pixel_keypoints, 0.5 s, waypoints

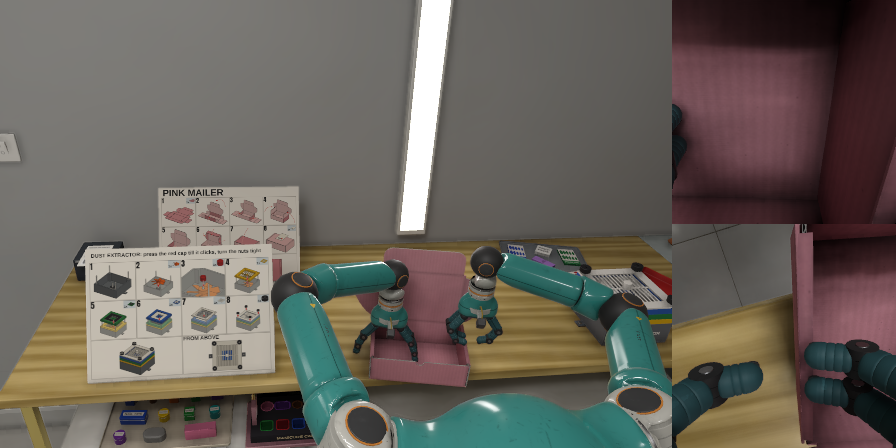R 332 291 1309, -3 88 48, -99 -7 7, 24, tips 0 -21 129, 12 20 130, -12 20 130. L 127 324 1359, -3 88 48, -99 -7 7, 126, tips 0 75 145, 12 -74 146, -12 -74 146. Base. Camera 944, 3 -88 -48

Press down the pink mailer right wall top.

R640628510642687509622684510t500500500i500500500m500501501 L554638503521688501574698504t500500501i500504502m500504502 B500500500
